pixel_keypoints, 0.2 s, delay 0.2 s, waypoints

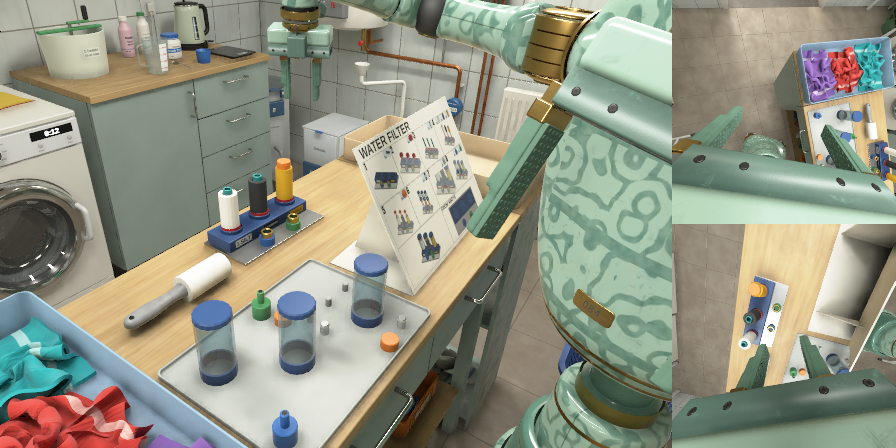R -65 -252 950, -2 82 58, 99 9 -9, 44. L 124 30 262, -43 82 36, -51 -56 65, 110. Base. Camera 598, 3 -86 -51

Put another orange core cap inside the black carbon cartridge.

R489235409470337415505335429 L879265501646485499852723499 B500500500
